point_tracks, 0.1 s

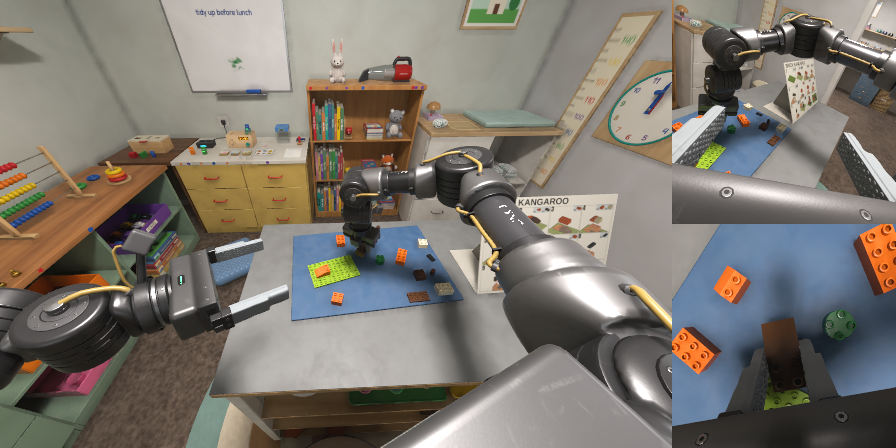R 96 81 786, 17 57 81, 84 35 -42, 30. L -109 67 349, 85 -23 48, 52 49 -70, 110. Base. Camera 1408, 0 -77 -64
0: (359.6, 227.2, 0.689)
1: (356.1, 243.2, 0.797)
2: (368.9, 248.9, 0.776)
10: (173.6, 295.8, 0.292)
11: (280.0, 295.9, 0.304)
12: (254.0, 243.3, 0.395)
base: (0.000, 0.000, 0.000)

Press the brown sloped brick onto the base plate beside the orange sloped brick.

0: (350.8, 229.8, 0.683)
1: (351.8, 246.6, 0.787)
2: (360.7, 252.3, 0.766)
10: (173.6, 296.0, 0.292)
11: (280.0, 296.1, 0.304)
12: (254.0, 243.4, 0.395)
